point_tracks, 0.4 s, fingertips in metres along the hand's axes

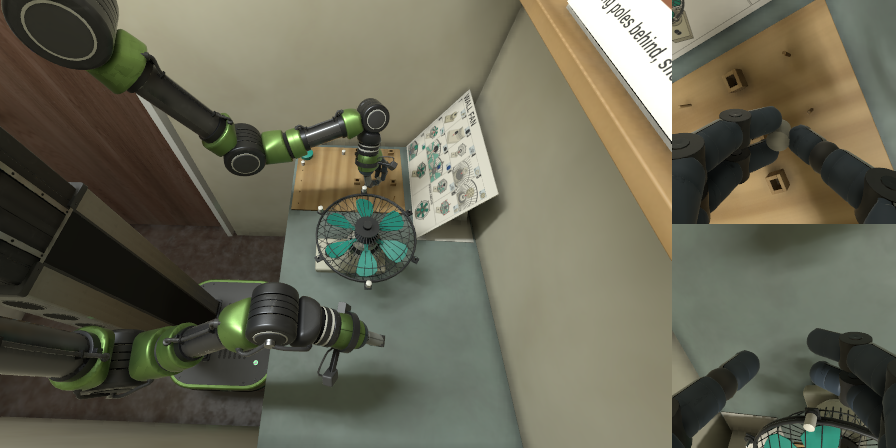R 47 232 607, 34 43 84, -93 -1 38, 30, tips 0 -24 146, 12 23 147, -12 23 147. L 135 -145 967, 34 35 88, -50 85 -14, 4, tips 0 11 146, 12 -10 147, -12 -10 147. Base. Camera 877, 0 -51 -86
0: (339.2, 329.9, 0.507)
1: (370.4, 339.8, 0.598)
2: (346.8, 335.8, 0.617)
3 thumb: (0.000, -0.024, 0.146)
4 index: (0.012, 0.023, 0.147)
5 middle: (-0.012, 0.023, 0.147)
10: (368.0, 158.0, 0.862)
11: (375.2, 181.0, 0.965)
12: (378.7, 174.9, 0.969)
13 thumb: (0.000, 0.011, 0.146)
14 index: (0.012, -0.010, 0.147)
15 middle: (-0.012, -0.010, 0.147)
base: (0.000, 0.000, 0.000)

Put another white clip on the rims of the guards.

0: (339.2, 330.1, 0.506)
1: (370.4, 340.0, 0.598)
2: (346.8, 336.0, 0.616)
10: (400.0, 159.8, 0.759)
11: (397.0, 187.7, 0.864)
12: (396.8, 181.7, 0.872)
13 thumb: (0.000, 0.007, 0.144)
14 index: (0.012, -0.007, 0.146)
15 middle: (-0.012, -0.007, 0.146)
